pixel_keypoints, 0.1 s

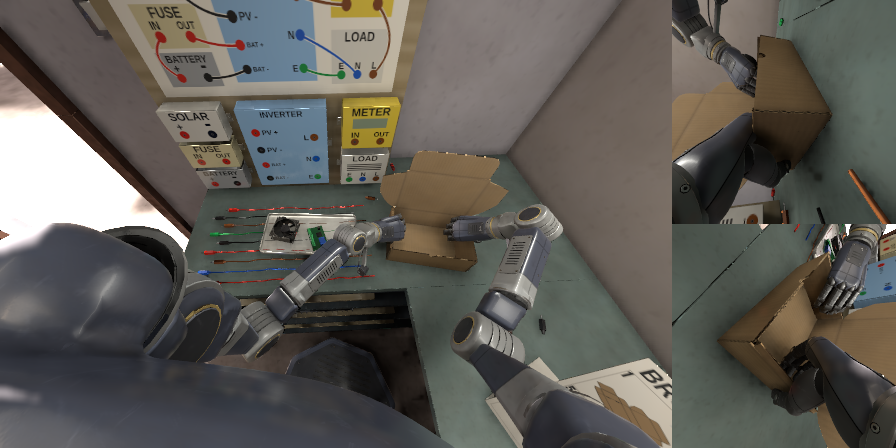R 409 45 736, 29 16 94, -95 -3 30, 25, tips 15 26 124, 20 66 125, 4 67 124, -12 65 121, -28 67 109. L 185 18 765, 18 -16 97, -98 3 19, 3, tips 10 -36 122, 21 -53 123, 4 -57 123, -13 -59 122, -28 -62 109. Base. Head 20 55. Camera 665, 0 -57 -82

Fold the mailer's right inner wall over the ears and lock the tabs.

R632513506627520509618520501t502518496i500493499m500499500r500499500l500499500 L554521516550509511554509514t509469485i499512495m500505498r501506498l500502500 B500500500
